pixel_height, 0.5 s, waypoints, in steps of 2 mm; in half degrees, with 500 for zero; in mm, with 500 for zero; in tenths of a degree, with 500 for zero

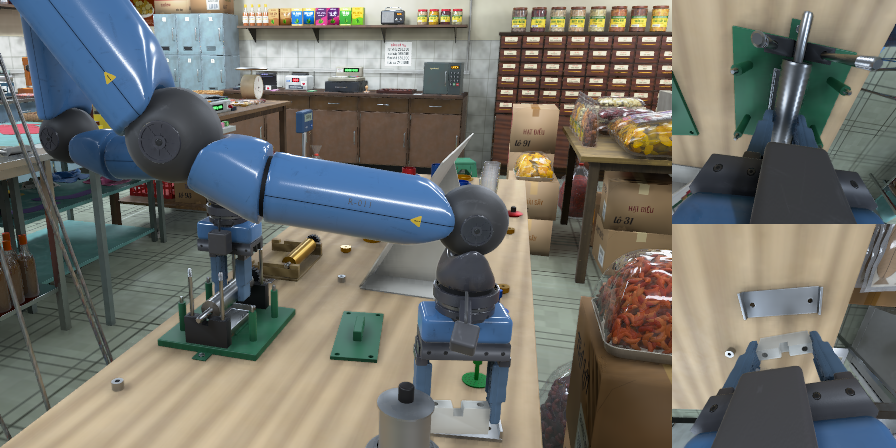R 141 392 593, 0 100 0, 100 0 -3, 71. L -172 387 924, 0 100 0, -96 0 28, 31. Base. Camera 1273, 0 28 96, 100 -1 0

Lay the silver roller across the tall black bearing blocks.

R456407440500501500490 L232293440500500500469 B500500500
